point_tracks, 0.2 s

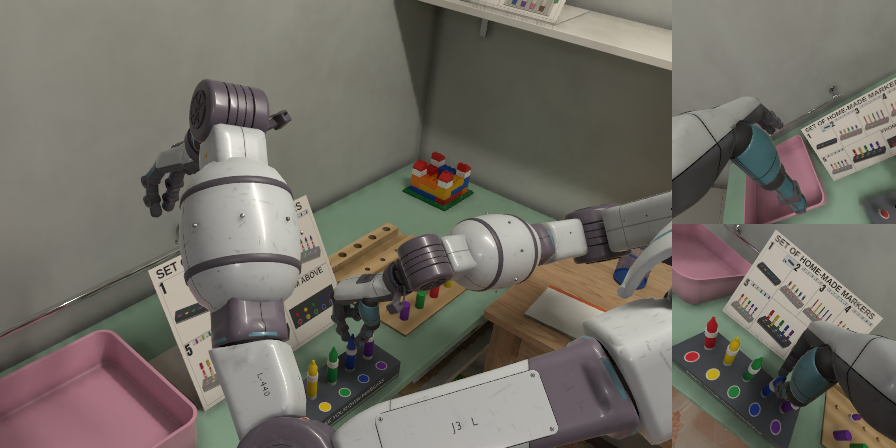R 31 221 1366, -8 83 55, -84 -36 42, 2, tips 21 40 153, 25 69 155, 9 56 78. L -224 -6 1074, -5 84 54, 77 38 -52, 119, tips 22 14 152, 30 -130 154, 6 -130 154. Base. Camera 1050, 6 -84 -54
0: (356.4, 286.8, 1.300)
1: (355.1, 336.3, 1.361)
2: (345.9, 331.7, 1.371)
3: (0.021, 0.040, 0.153)
4: (0.025, 0.069, 0.155)
5: (0.009, 0.056, 0.078)
10: (186.9, 150.1, 1.010)
11: (221.9, 236.4, 1.038)
12: (163.4, 202.9, 1.110)
13: (0.022, 0.014, 0.152)
14: (0.030, -0.130, 0.154)
15: (0.006, -0.130, 0.154)
base: (0.000, 0.000, 0.000)

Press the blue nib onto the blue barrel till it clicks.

0: (356.4, 285.7, 1.298)
1: (354.9, 335.0, 1.360)
2: (346.4, 330.7, 1.369)
3: (0.023, 0.051, 0.150)
4: (0.026, 0.058, 0.151)
10: (186.8, 149.5, 1.009)
11: (221.8, 235.8, 1.038)
12: (163.3, 202.3, 1.110)
